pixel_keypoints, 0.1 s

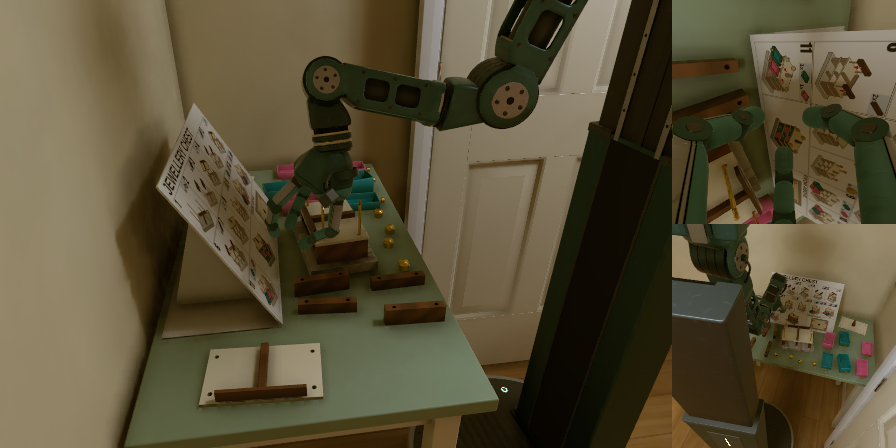R -74 11 783, -49 77 42, -78 -59 18, 41, tips 0 -29 152, 25 14 152, -25 14 152. Base. Camera 1331, -1 -87 -49

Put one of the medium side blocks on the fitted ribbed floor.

R490427497477537492450502513t500501500i500500500m500500500 B500500500
